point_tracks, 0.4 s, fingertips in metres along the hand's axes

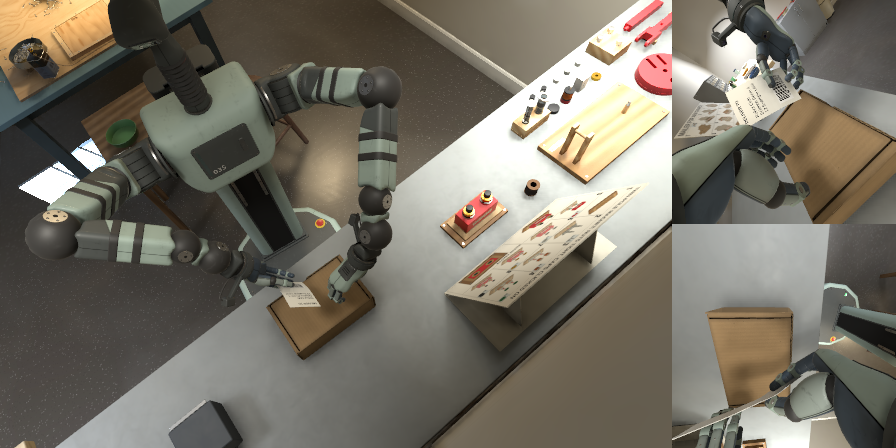R -112 144 1079, 95 26 15, -19 16 97, 18, tips 12 27 105, 18 44 105, 3 71 105, -10 46 102. L 24 148 1092, 15 46 87, 80 -57 16, 39, tips 12 -13 104, 18 -65 105, 4 -66 105, -11 -66 102. Base. Camera 1170, -15 -45 -88
0: (237.9, 271.4, 1.061)
1: (288.5, 283.5, 1.061)
2: (287.0, 284.0, 1.097)
3 thumb: (0.012, 0.027, 0.105)
4 index: (0.018, 0.044, 0.105)
5 middle: (0.003, 0.071, 0.105)
6 ring: (-0.010, 0.046, 0.102)
10: (337.7, 265.7, 0.987)
11: (355.0, 277.2, 1.097)
12: (335.2, 291.9, 1.087)
13 thumb: (0.012, -0.013, 0.104)
14 index: (0.018, -0.065, 0.105)
15 middle: (0.004, -0.066, 0.105)
16 ring: (-0.011, -0.066, 0.102)
base: (0.000, 0.000, 0.000)

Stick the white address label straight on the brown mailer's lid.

0: (247.7, 272.1, 1.073)
1: (297.5, 284.1, 1.076)
2: (296.2, 284.5, 1.105)
3 thumb: (0.013, 0.036, 0.105)
4 index: (0.018, 0.042, 0.105)
5 middle: (0.004, 0.071, 0.105)
6 ring: (-0.010, 0.042, 0.102)
10: (337.8, 265.8, 0.987)
11: (355.1, 277.3, 1.097)
12: (335.3, 292.0, 1.087)
13 thumb: (0.013, -0.013, 0.104)
14 index: (0.018, -0.066, 0.105)
15 middle: (0.004, -0.065, 0.105)
